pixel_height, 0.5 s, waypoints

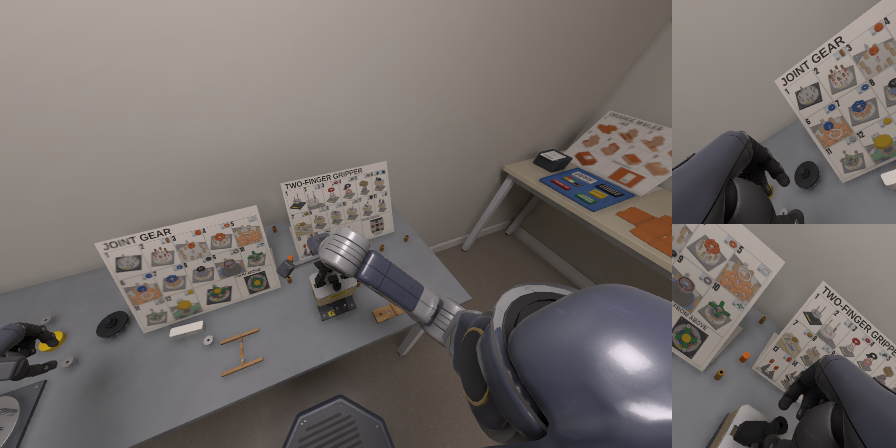R -45 507 336, -2 100 3, -37 -3 93, 16, tips 15 25 124, 15 68 125, 7 43 73, -10 41 65, -21 40 59. L -540 474 119, -9 99 15, 50 17 -85, 14, tips 15 -26 124, 15 -68 125, 7 -43 74, -10 -40 66, -22 -39 59. Base. Head -20 46. Camera 726, 0 72 70, 100 0 0

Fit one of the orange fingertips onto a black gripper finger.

R247291176498447498499t500500500i500499500m500500500r500499500l500500500 L048353252500500500501t500500500i500500500m500500500r500500500l500500500 B500500500
